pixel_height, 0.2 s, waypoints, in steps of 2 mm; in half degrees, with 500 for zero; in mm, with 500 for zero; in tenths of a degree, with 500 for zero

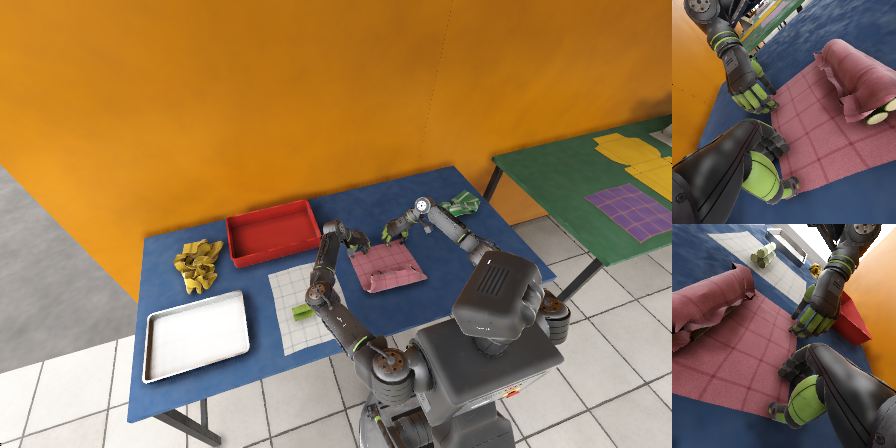R 237 1094 865, -1 100 -1, -98 -1 -19, 39, tips 15 18 124, 21 71 125, 4 72 125, -12 72 122, -27 74 109. L 78 1094 812, 0 100 1, -90 0 -44, 38, tips 15 -19 124, 21 -72 125, 4 -72 125, -12 -72 121, -28 -74 109. Base. Camera 1909, -1 74 67, 100 2 0

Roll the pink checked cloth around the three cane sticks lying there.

R393243406500500500491t500504500i500495500m500495500r500495500l500495500 L359253406500500500492t500496500i500504500m500505500r500504500l500504500 B500500500
